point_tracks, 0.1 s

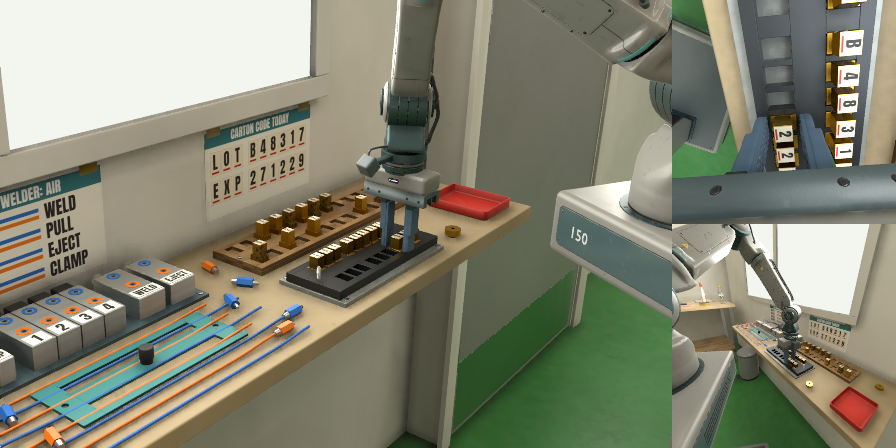R 98 26 1378, -4 93 37, -80 -25 54, 29. Base. Camera 1329, 3 -93 -37
0: (401.7, 167.6, 1.334)
1: (409.9, 243.4, 1.364)
2: (384.0, 235.6, 1.391)
base: (0.000, 0.000, 0.000)

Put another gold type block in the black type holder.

0: (401.8, 163.2, 1.332)
1: (410.2, 239.4, 1.362)
2: (384.1, 231.6, 1.389)
